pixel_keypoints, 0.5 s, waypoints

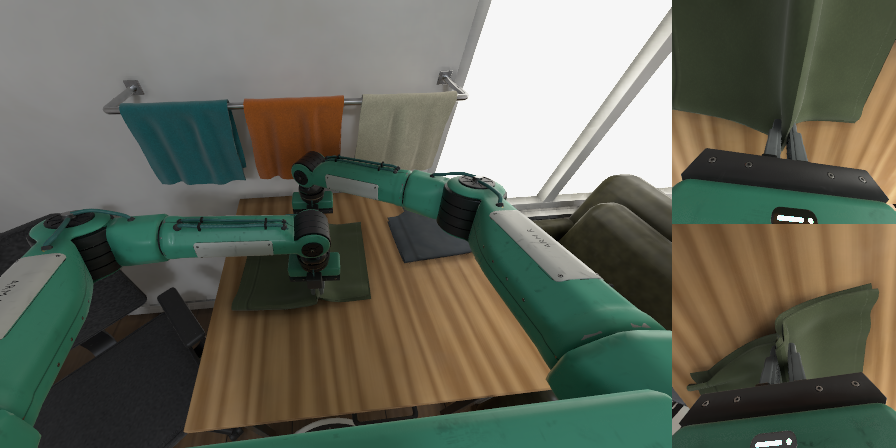R -65 6 803, 0 69 73, 100 -4 3, 11. L -47 162 651, 0 69 72, 100 -3 2, 8. Base. Head -6 46. Camera 1447, 0 -69 -72

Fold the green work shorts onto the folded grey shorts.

R475434449474484454481483454 L475531433484579442475579442 B500500500
